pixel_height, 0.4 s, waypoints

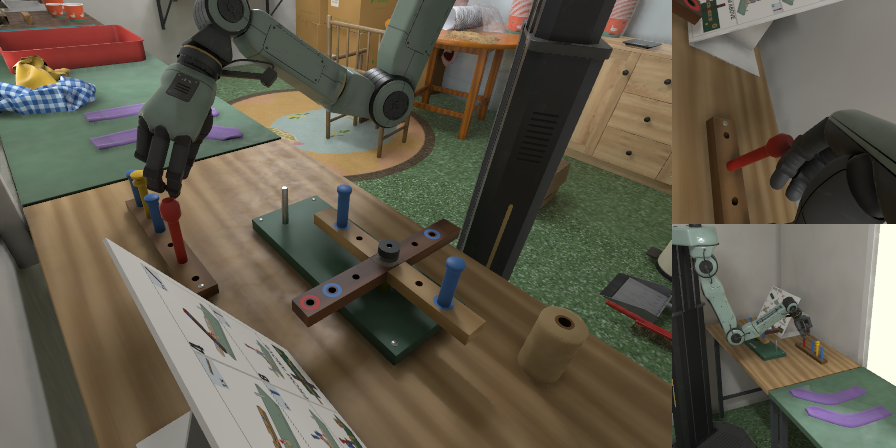R -240 317 542, -32 95 0, -12 -4 -99, 33, tips 19 30 149, 31 82 150, 8 83 150, -13 48 80. Base. Camera 448, 3 59 81, 100 -5 0

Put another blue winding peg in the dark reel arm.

R156192096500494501500t500500500i500499500m500500500r500500500 B500500500
